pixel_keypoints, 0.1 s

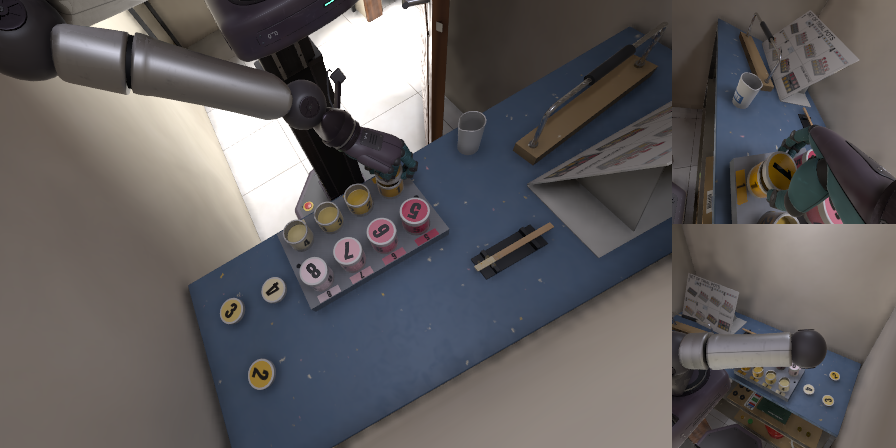R 109 -112 689, 25 40 88, 94 10 -32, 50, tips 15 14 124, 24 79 126, 6 79 125, -10 43 56, -22 42 51. Base. Camera 697, -25 -40 -88

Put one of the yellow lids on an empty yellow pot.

R543366507538419503564421510t502533492i498481497m500484496r500500500l501500501 B500500500
